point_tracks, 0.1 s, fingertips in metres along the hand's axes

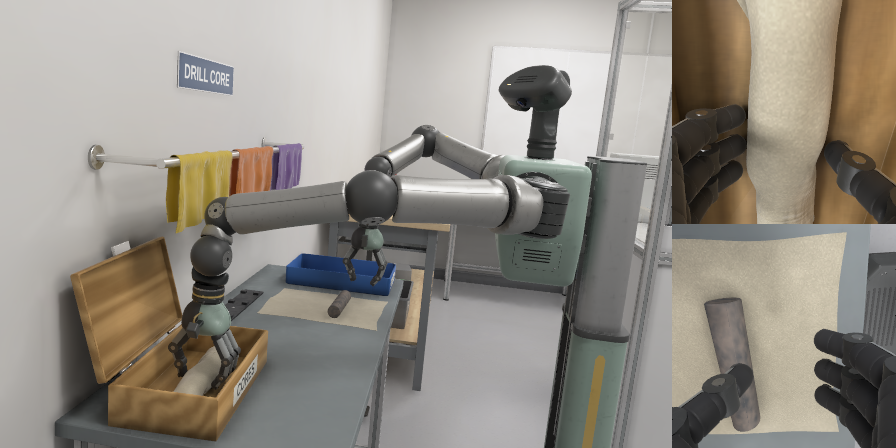R 81 153 1702, -7 98 17, 98 11 -19, 44, tips 0 -32 145, 23 30 147, 0 30 147, -23 30 146. L -259 287 1141, -11 98 17, -98 -14 13, 56, tips 0 39 144, 23 -36 147, 0 -35 146, -23 -38 146. Base. Camera 534, 7 -98 -17
0: (366.5, 235.3, 1.681)
1: (352.2, 274.6, 1.708)
2: (374.0, 277.3, 1.696)
3 thumb: (0.000, -0.032, 0.145)
4 index: (0.023, 0.030, 0.147)
5 middle: (0.000, 0.030, 0.147)
6 ring: (-0.023, 0.030, 0.146)
10: (205.8, 312.3, 1.121)
11: (182.3, 368.1, 1.146)
12: (219.9, 374.7, 1.136)
13 thumb: (0.000, 0.039, 0.144)
14 index: (0.023, -0.036, 0.147)
15 middle: (0.000, -0.035, 0.146)
16 ring: (-0.023, -0.038, 0.146)
base: (0.000, 0.000, 0.000)

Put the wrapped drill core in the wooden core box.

0: (366.6, 235.3, 1.681)
1: (352.3, 274.5, 1.708)
2: (374.1, 277.3, 1.696)
4 index: (0.023, 0.030, 0.146)
5 middle: (0.000, 0.030, 0.146)
10: (206.7, 304.2, 1.116)
11: (182.0, 359.8, 1.142)
12: (220.2, 366.9, 1.133)
13 thumb: (0.000, 0.038, 0.144)
14 index: (0.023, -0.037, 0.147)
15 middle: (0.000, -0.036, 0.147)
